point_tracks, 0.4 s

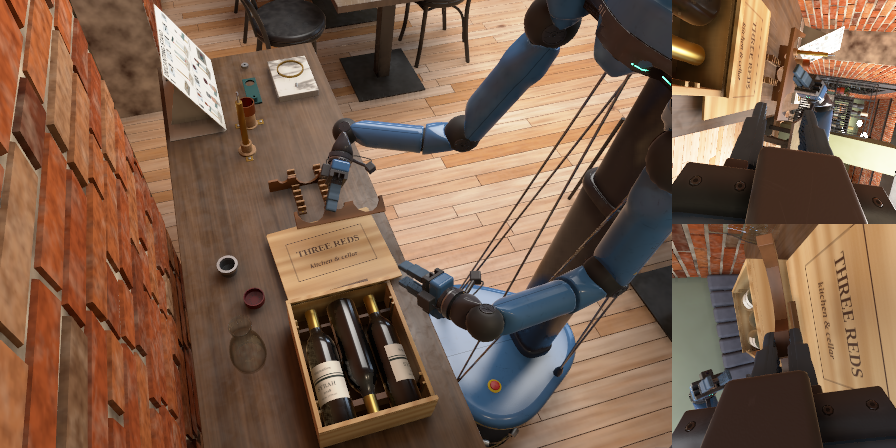R -14 -44 1440, -19 96 -21, -15 18 97, 13. L 162 117 1226, -62 -37 69, -9 -84 -54, 36. Base. Camera 1264, 0 -61 -79
0: (337.9, 165.1, 1.464)
1: (330.7, 205.3, 1.424)
2: (328.9, 207.9, 1.456)
10: (444.8, 297.9, 1.144)
11: (404.9, 263.7, 1.211)
12: (405.3, 282.9, 1.241)
base: (0.000, 0.000, 0.000)

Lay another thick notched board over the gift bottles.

0: (349.5, 186.3, 1.444)
1: (343.3, 223.0, 1.379)
2: (342.6, 226.5, 1.397)
10: (441.7, 296.0, 1.150)
11: (402.2, 262.1, 1.217)
12: (402.7, 281.1, 1.247)
